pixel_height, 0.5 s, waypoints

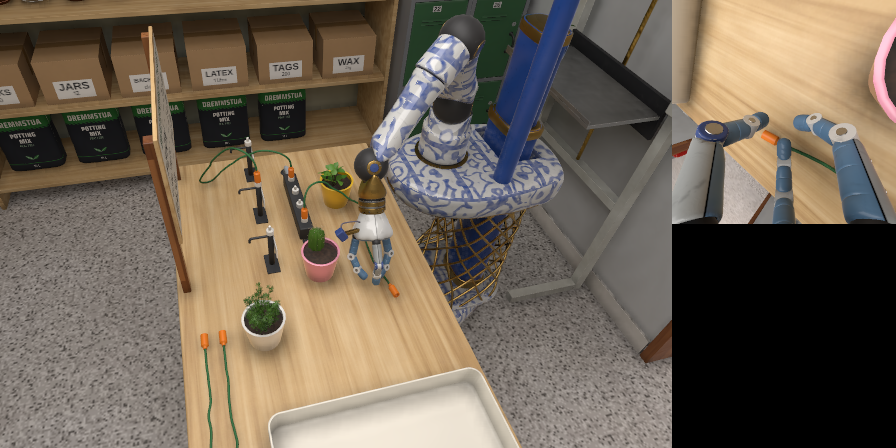R 128 903 732, 8 87 -49, -13 50 86, 30, tips 0 -28 146, 18 11 147, -18 10 146. Base. Camera 953, 3 71 70, 100 -5 0

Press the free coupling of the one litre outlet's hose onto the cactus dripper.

R379267054485482495501i500500500m500500500 B500500500
